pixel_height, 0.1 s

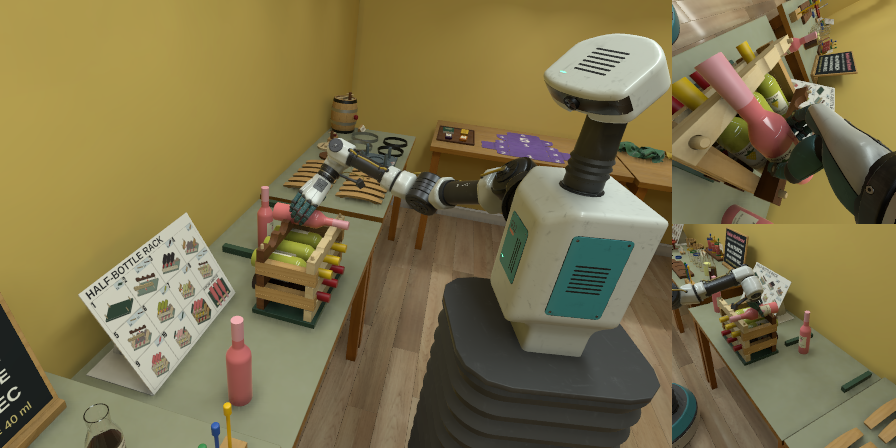R -53 664 1238, -44 89 13, -29 0 -96, 52, tips 16 13 124, 21 79 125, 4 80 126, -12 78 121, -28 75 109. Base. Camera 902, 4 48 87, 100 -7 0

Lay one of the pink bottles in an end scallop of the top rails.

R303215238500500500504t500497500i500503500m501503500r500503500l500504500 B500500500
